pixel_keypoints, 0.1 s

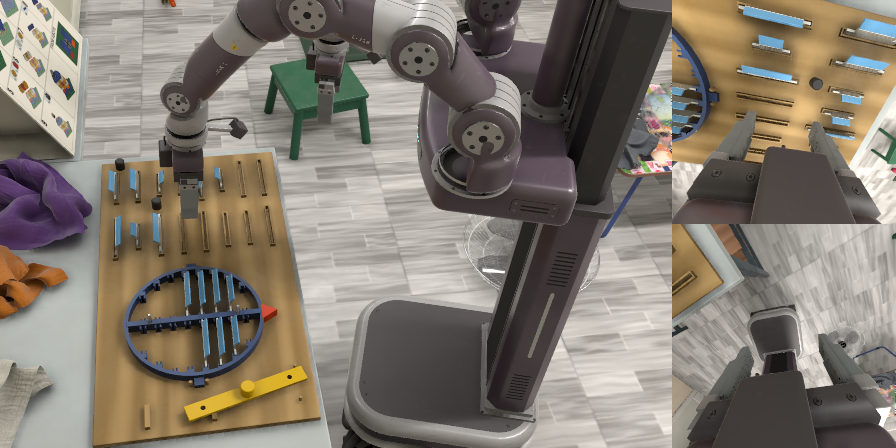R -14 -243 1626, -5 70 71, 14 -70 70, 94. L -259 -51 1442, -11 71 70, -18 -70 69, 77. Base. Camera 1072, 5 -70 -71

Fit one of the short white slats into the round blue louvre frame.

R495239500488342500496291500 L348344530347396528350450529 B500500500
